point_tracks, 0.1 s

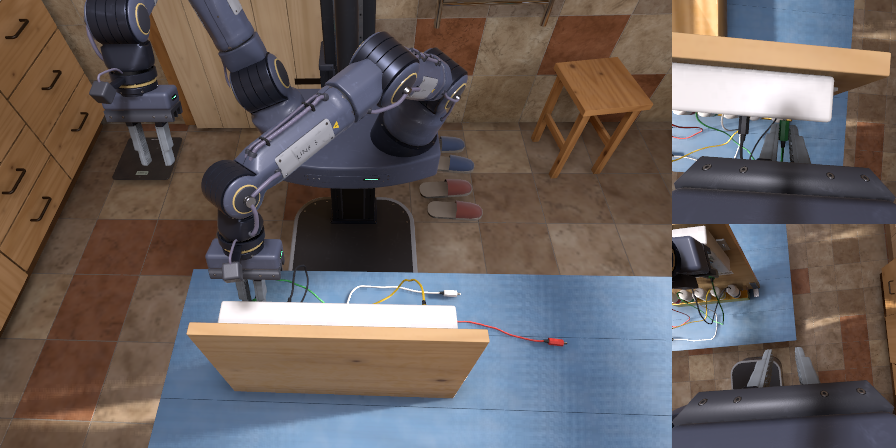R -313 -117 788, 3 82 57, -100 -1 7, 31. L -137 133 761, 3 82 58, -100 -1 7, 13. Base. Camera 1707, -5 -57 -82
0: (137.0, 88.2, 0.720)
1: (170.4, 156.2, 0.787)
2: (141.9, 156.2, 0.790)
10: (242.9, 246.0, 0.692)
11: (243.8, 301.7, 0.762)
12: (263.4, 302.1, 0.759)
base: (0.000, 0.000, 0.000)

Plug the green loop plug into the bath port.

0: (136.9, 88.4, 0.720)
1: (170.3, 156.4, 0.787)
2: (141.8, 156.3, 0.790)
10: (242.9, 251.1, 0.687)
11: (247.5, 307.4, 0.756)
12: (259.3, 307.6, 0.755)
